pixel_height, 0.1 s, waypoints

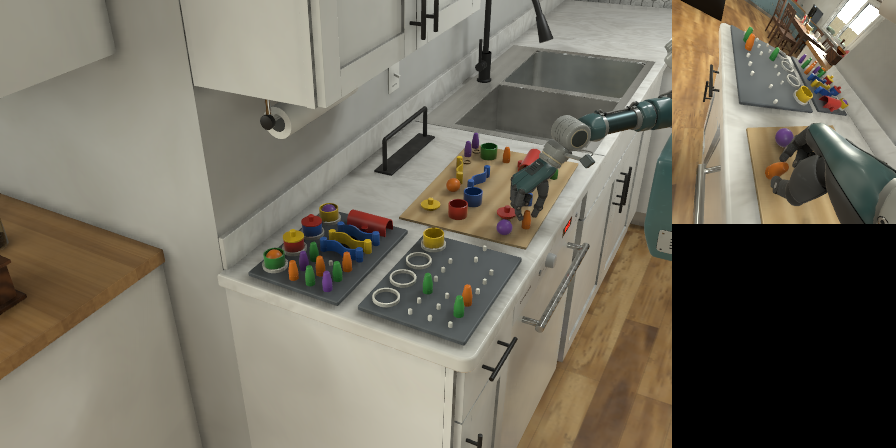R 430 908 1508, -1 100 0, -95 -1 -31, 12, tips 15 28 124, 15 66 125, 6 43 74, -10 40 66, -22 39 59. Base. Camera 955, -3 52 86, 100 5 0

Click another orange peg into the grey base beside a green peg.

R527213048500500500494t500505500i500497500m500500500r500500500l500500500 B500500500
